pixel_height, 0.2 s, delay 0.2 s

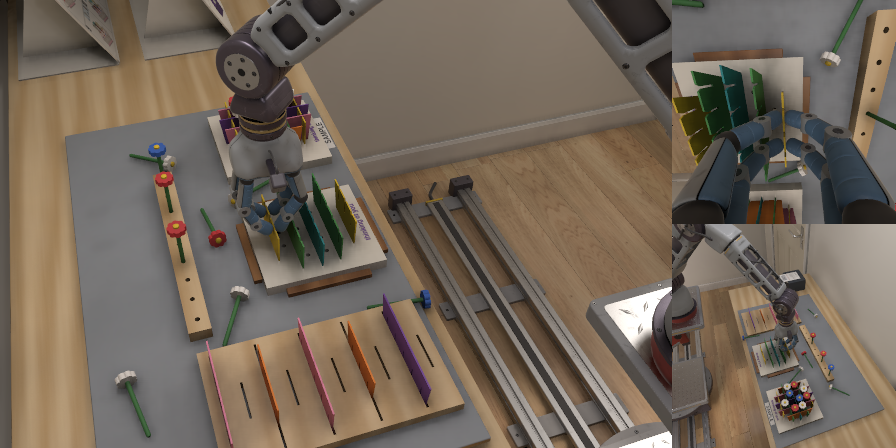R -90 700 738, 0 100 -2, -96 -1 -30, 1, tips 18 -9 147, 18 8 147, -18 9 146, -18 -8 147. Base. Camera 777, 0 70 72, 100 0 0

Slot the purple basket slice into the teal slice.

R269214077500500500512t500495500i500506500m500505500r500495500 B500500500
